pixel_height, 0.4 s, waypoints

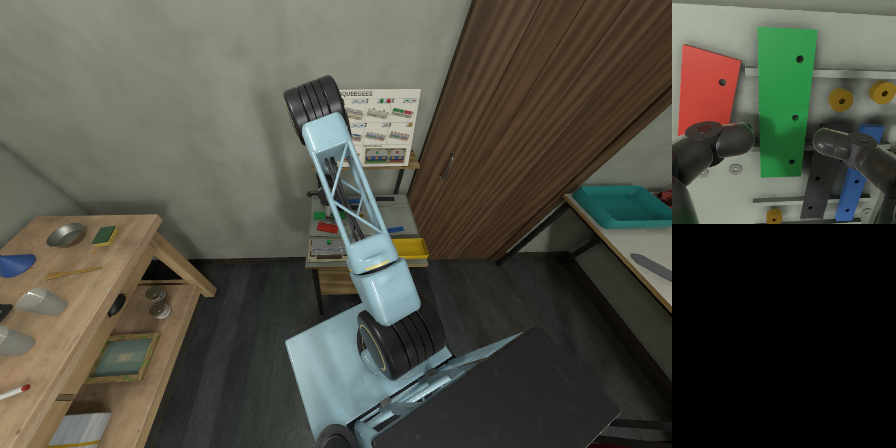R -38 879 796, 0 100 8, -2 -8 100, 48, tips 0 -37 158, 30 125 157, 0 34 160, -30 124 157. Camera 935, 0 78 63, 100 0 0

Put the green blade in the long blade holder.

R328214023500499500499t500500500i500499500m500500500
